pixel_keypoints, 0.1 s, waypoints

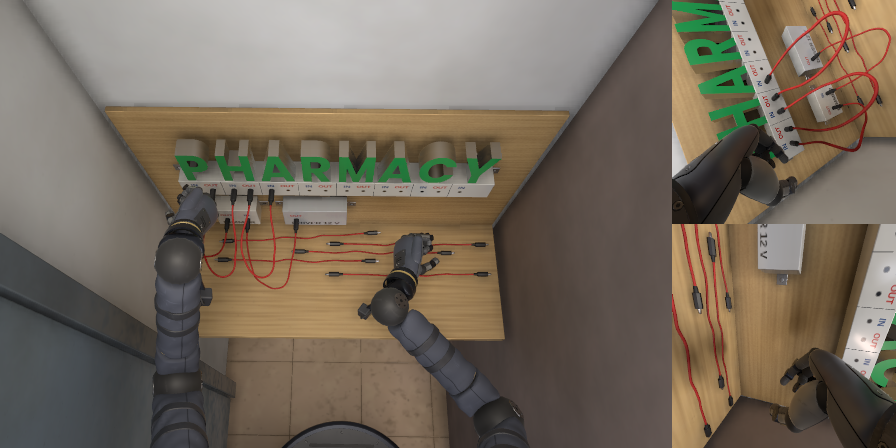R 209 62 1186, 76 -5 65, -31 -90 30, 17, tips 14 24 125, 15 69 125, 6 44 74, -10 40 66, -21 39 59. L -301 -27 1024, -68 -22 70, -69 52 -50, 11, tips 15 -28 124, 15 -65 125, 7 -43 74, -10 -40 66, -21 -40 59. Base. Camera 1287, 0 -39 -92

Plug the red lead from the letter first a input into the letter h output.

R571541522610554516607534515t500500500i500500500m500499500r500500498l500500501 L376498499338482501350471498t500500500i499500500m500500500r500500500l500500499 B500500500
